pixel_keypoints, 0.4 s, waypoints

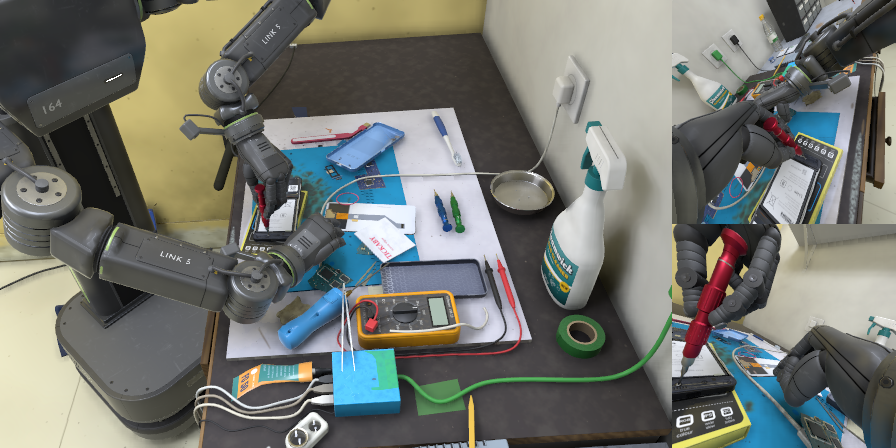R -18 15 952, 29 2 96, 61 -77 -17, 0, tips 18 36 68, 15 37 103, 5 36 63, -8 34 55, -18 32 50. L -115 -27 938, -4 82 57, -76 -39 51, 0, tips 12 -33 104, 20 -51 106, 5 -41 101, -9 -36 47, -19 -35 43. Camera 707, -5 -72 -69

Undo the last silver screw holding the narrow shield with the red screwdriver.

R463511500485519500492505500t500501500i500502500m500500500r500500500 L421375502424473498432476503t507483493i496518492m500500500r500500500l500500500
